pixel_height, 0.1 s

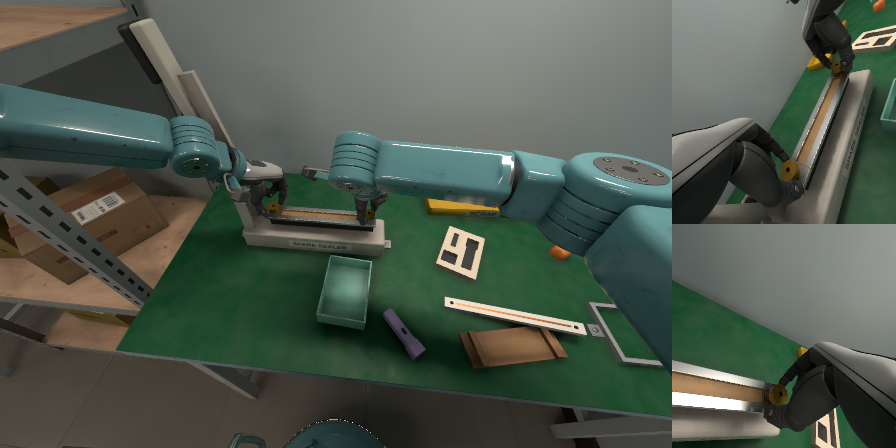R 73 404 389, 0 100 0, 57 0 82, 19, tips 15 23 124, 15 71 126, 7 43 74. L -142 404 412, 0 100 0, -57 0 -82, 19, tips 15 -23 124, 15 -71 126, 6 -43 74. Base. Camera 513, 0 75 66, 100 0 0

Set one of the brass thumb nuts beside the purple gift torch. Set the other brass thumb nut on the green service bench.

R368212109500500500498t500502500i500496500m500500500 L273205108500500500498t500497500i500503500m500500500 B500500500
